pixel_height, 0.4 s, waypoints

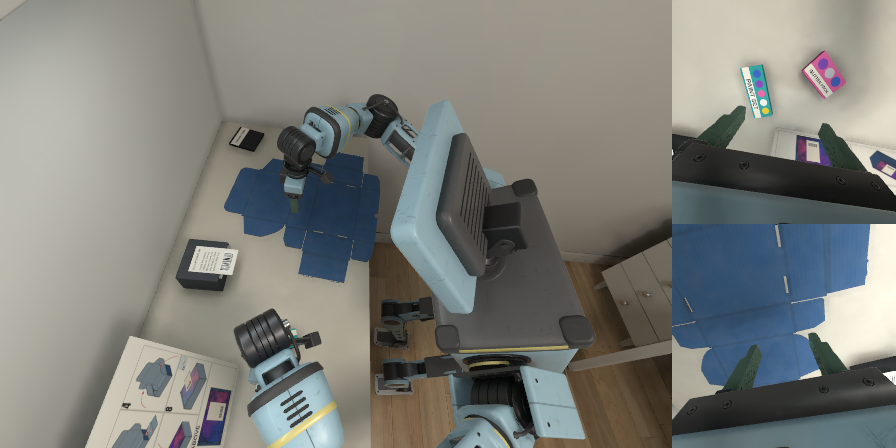R -34 731 556, 1 100 0, -12 0 -99, 67. L -60 727 116, 0 100 0, -5 0 -100, 102. Base. Camera 863, 9 83 54, 99 -11 0

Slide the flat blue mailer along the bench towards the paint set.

R313179118500545500500 L270359136 B500500500
